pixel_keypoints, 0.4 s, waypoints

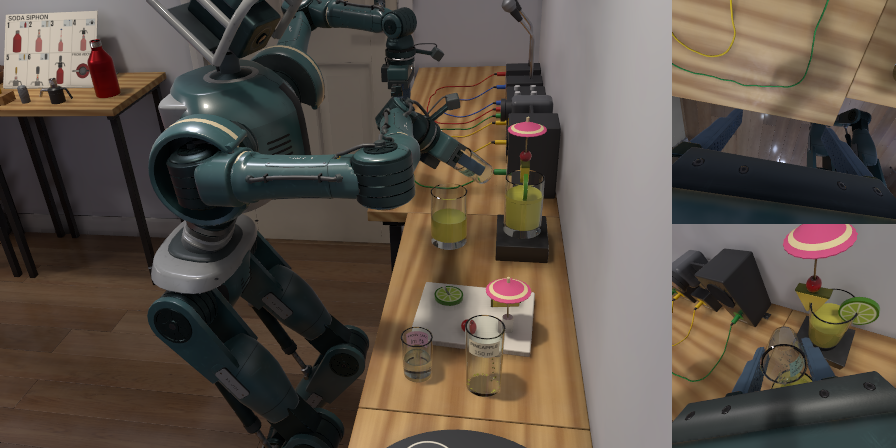R 270 -121 1350, 76 36 54, 39 41 -83, 49. L 160 -269 1604, 8 87 49, -23 49 -84, 110. Base. Camera 742, -8 -87 -49

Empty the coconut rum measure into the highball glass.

R617327488631389488648404494 L563258500 B500500500
